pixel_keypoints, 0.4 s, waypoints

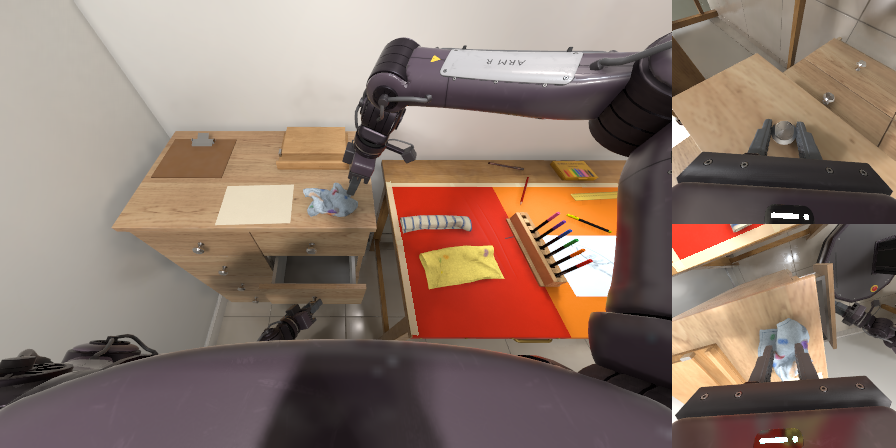R 44 -102 587, -20 51 84, -20 81 -54, 30. L -76 286 801, 49 -24 84, -75 37 54, 34. Base. Head 0 56. Camera 1423, 0 -56 -83

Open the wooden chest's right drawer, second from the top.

R530387499 L452714403474673404478672425 B500500500 E499500
